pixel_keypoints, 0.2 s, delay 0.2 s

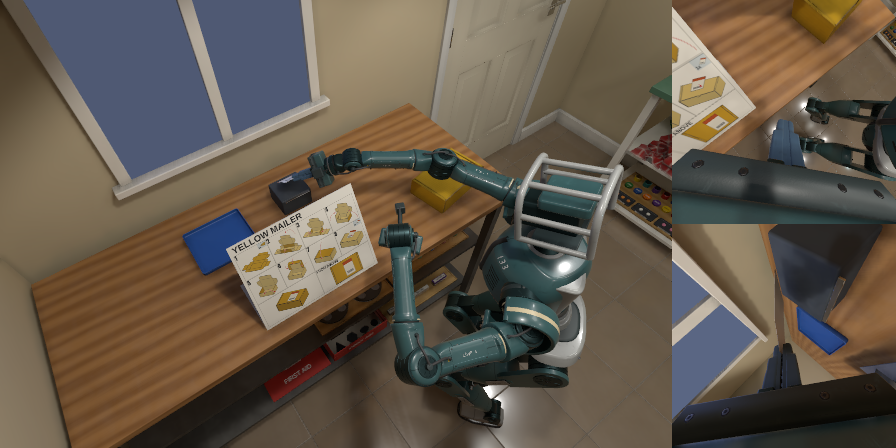R -136 -161 1482, -90 23 36, 36 87 34, 0. L 189 61 1249, 17 15 97, 96 22 -20, 0. Base. Camera 2095, -5 -61 -79

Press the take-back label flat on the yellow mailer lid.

R491414500458423498461435501 L563523500 B499499499
